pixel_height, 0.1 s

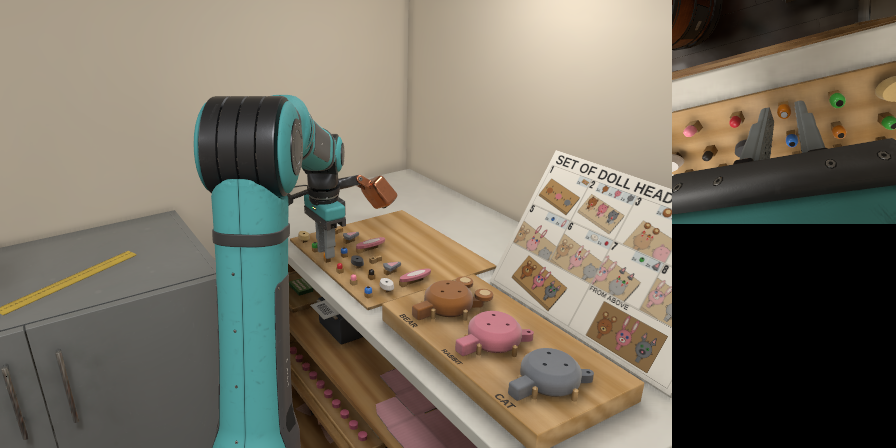R -43 628 1248, 0 100 0, -47 0 88, 26. Base. Camera 666, -1 41 91, 100 3 0

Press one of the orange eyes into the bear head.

R325250033 B500500500
